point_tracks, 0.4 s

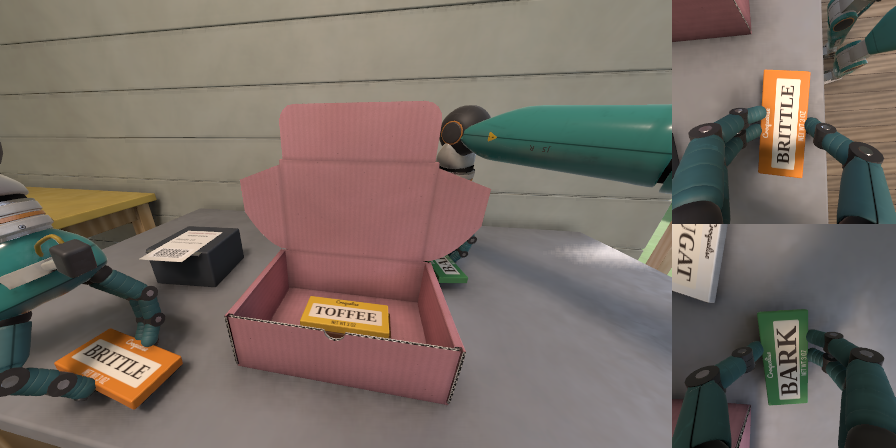R 206 60 463, 2 88 48, 100 -2 -2, 46, tips 0 -31 145, 12 32 146, -12 32 146. L -243 146 247, 32 89 33, -29 42 -86, 43, tips 0 31 145, 12 -27 146, -12 -32 147. Base. Head 0 22. Camera 265, 0 -93 -38
0: (447.3, 198.0, 0.405)
1: (418.5, 252.1, 0.464)
2: (450.6, 251.7, 0.463)
3: (0.000, -0.031, 0.145)
4: (0.012, 0.032, 0.146)
5: (-0.012, 0.032, 0.146)
10: (31.3, 264.8, 0.208)
11: (77.7, 384.9, 0.220)
12: (143.6, 331.1, 0.274)
13: (0.000, 0.031, 0.145)
14: (0.012, -0.027, 0.146)
15: (-0.012, -0.032, 0.147)
base: (0.000, 0.000, 0.000)
head: (0.001, 0.384)

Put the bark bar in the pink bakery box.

0: (476.9, 165.6, 0.374)
1: (445.9, 228.5, 0.430)
2: (471.6, 227.4, 0.433)
3: (0.000, -0.003, 0.135)
4: (0.012, 0.007, 0.140)
5: (-0.012, 0.012, 0.141)
10: (-19.8, 179.2, 0.193)
11: (49.1, 305.1, 0.214)
12: (105.5, 273.4, 0.256)
13: (0.000, 0.003, 0.135)
14: (0.012, -0.007, 0.140)
15: (-0.012, -0.009, 0.140)
